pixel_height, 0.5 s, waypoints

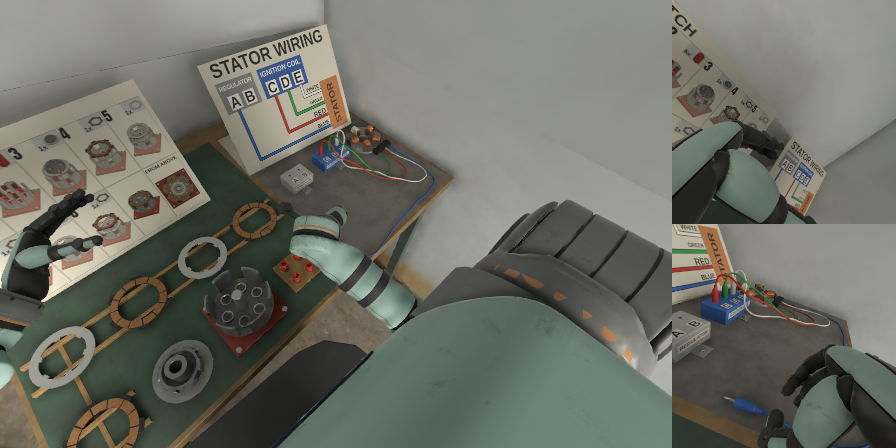R -1 586 396, -30 88 36, 77 0 64, 9, tips 15 24 90, 14 55 92, 5 36 62. L -320 348 234, 78 -17 60, 60 -10 -80, 81, tips 13 10 103, 18 -89 104, 3 -89 105. Base. Camera 634, 4 83 56, 100 -5 0

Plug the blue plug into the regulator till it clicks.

R318220013500484499501t500500500i500500500m500500500 L086217286 B500500500
